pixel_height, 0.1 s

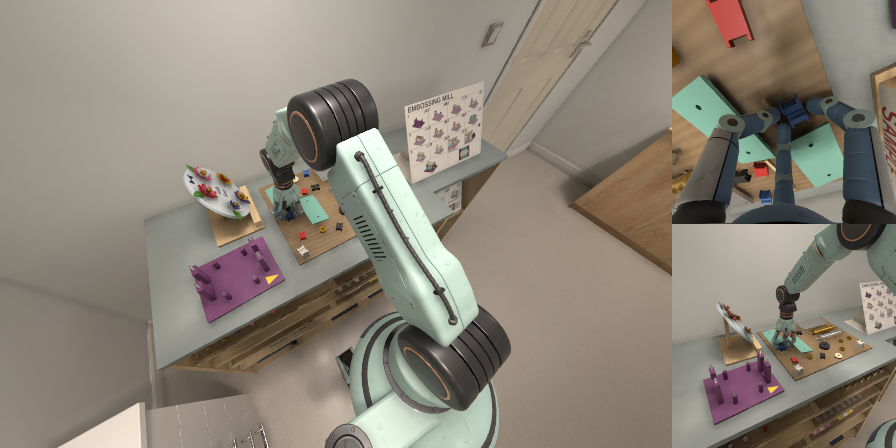R -165 661 510, 0 100 0, -88 0 48, 27, tips 0 -14 147, 33 19 147, -12 6 147. Base. Camera 691, 0 82 57, 100 0 0

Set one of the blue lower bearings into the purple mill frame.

R290212028500500500501t500500500i500500500m500500500 B500500500
